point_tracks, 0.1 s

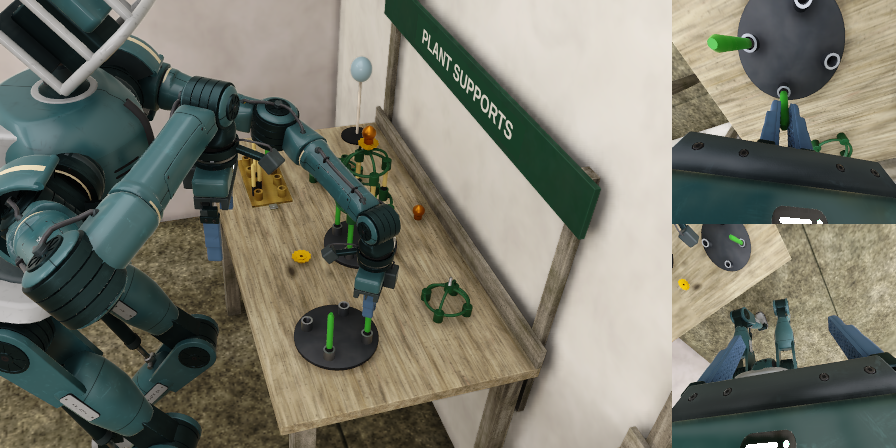R -171 3 1069, -3 78 63, -1 63 -78, 110. L 65 162 1393, -5 77 63, 27 -60 75, 11. Base. Camera 1740, 4 -78 -63
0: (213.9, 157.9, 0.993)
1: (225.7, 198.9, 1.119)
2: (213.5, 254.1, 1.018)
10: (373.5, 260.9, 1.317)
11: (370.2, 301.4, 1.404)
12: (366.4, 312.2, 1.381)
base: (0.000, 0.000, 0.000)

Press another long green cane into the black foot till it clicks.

0: (215.8, 158.1, 0.993)
1: (227.2, 199.1, 1.119)
2: (215.1, 254.3, 1.018)
10: (372.4, 266.0, 1.326)
11: (368.8, 308.0, 1.409)
12: (366.4, 315.0, 1.393)
